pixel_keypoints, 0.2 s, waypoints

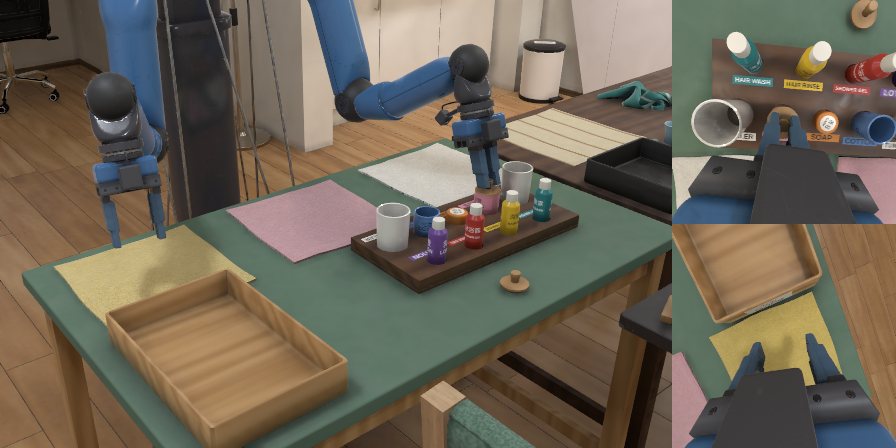R -317 19 1240, 15 98 16, -90 20 -38, 60. L 293 -84 1489, 20 97 16, -86 25 -44, 16. Base. Camera 1458, -1 -89 -46

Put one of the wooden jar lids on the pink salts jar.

R290406499328508499279523499 L641344500644438502656433500 B500500500
